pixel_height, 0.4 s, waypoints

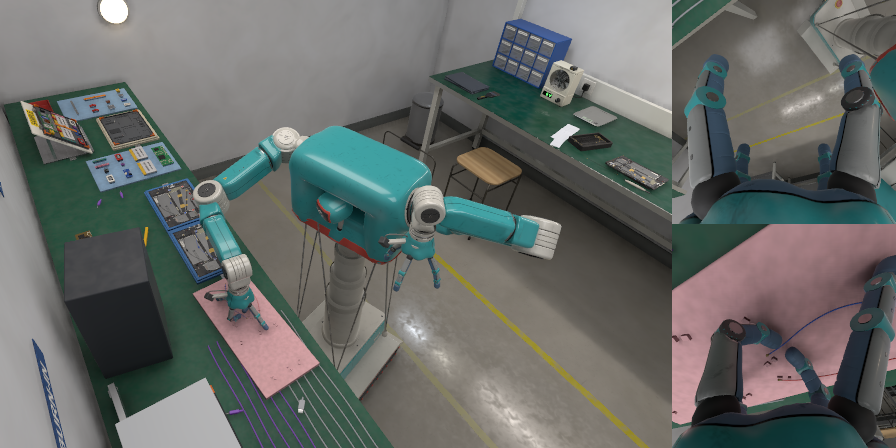R -213 1169 854, -1 100 0, 53 0 85, 10, tips 0 -12 111, 94 0 110, 0 11 111, -96 0 109. L 250 843 774, 0 100 0, -80 0 60, 126, tips 0 73 123, 73 0 123, 0 -73 123, -73 0 123. Base. Camera 1181, 5 67 74, 100 -7 0

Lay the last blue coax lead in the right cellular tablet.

R241314011500500500503t500499500i503500497m500501500r499500499 L411269339 B500500500
